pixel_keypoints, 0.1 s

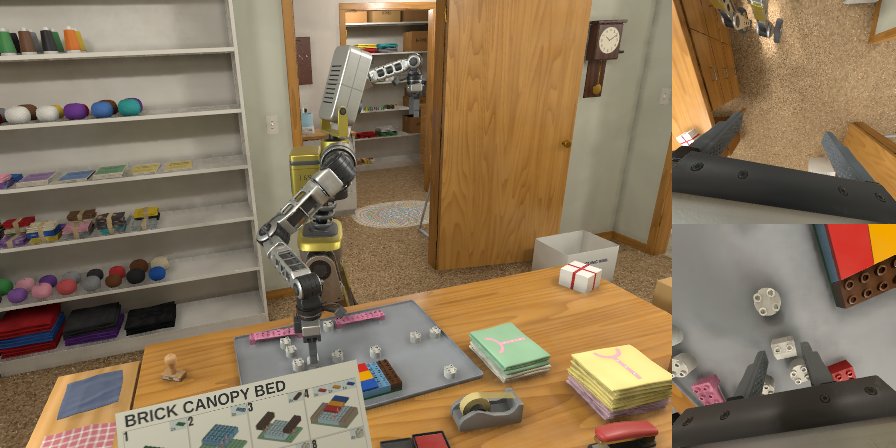R -64 357 1213, 5 94 35, 11 34 -93, 46. L 336 -481 1891, 5 94 35, -1 -35 94, 110. Base. Camera 795, -4 -94 -35

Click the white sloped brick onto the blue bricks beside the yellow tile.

R473641504475685504477708504 L577290500 B500500500
